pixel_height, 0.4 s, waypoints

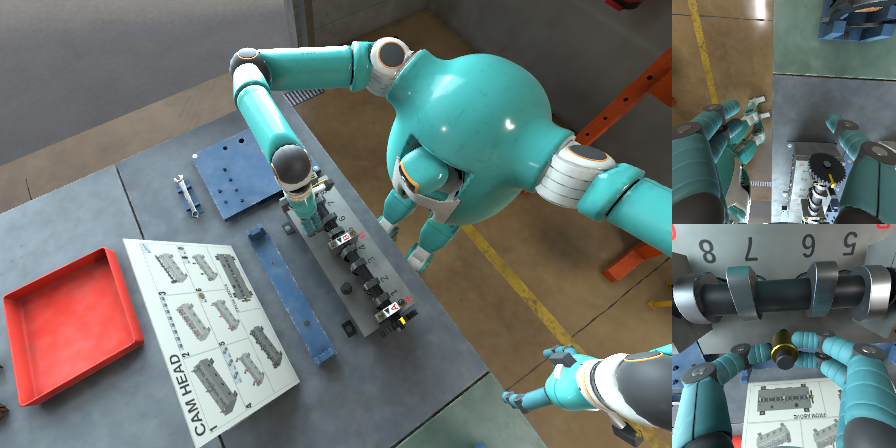R -83 699 323, 2 100 -3, 53 -4 -85, 17, tips 0 -19 129, 12 16 131, -12 16 131. L 338 594 -28, 1 100 0, -85 1 -53, 95, tips 0 57 145, 12 -56 146, -12 -55 147. Base. Camera 822, -1 91 41, 100 1 0

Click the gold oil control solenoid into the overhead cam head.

R306223107499500500485t500515492i500485491m500484491 L533377228500500500501t500500500i500500500m500500500
